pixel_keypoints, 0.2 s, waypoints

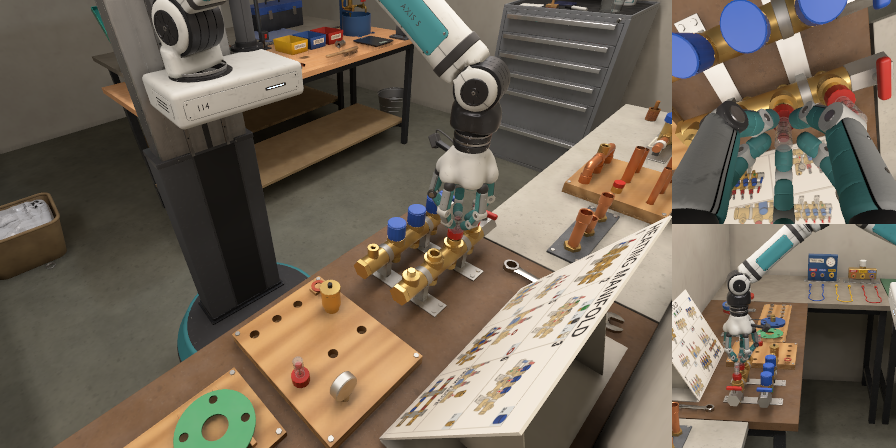R 234 -14 749, 5 79 61, 86 28 -43, 26, tips 0 -21 147, 20 -7 147, 12 17 147, -13 17 147, -20 -6 146. Base. Camera 585, -5 -79 -61

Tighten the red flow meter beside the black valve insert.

R630404500610487488631488510t500500499i499500500m500500500r500499500l500500500 B500500500
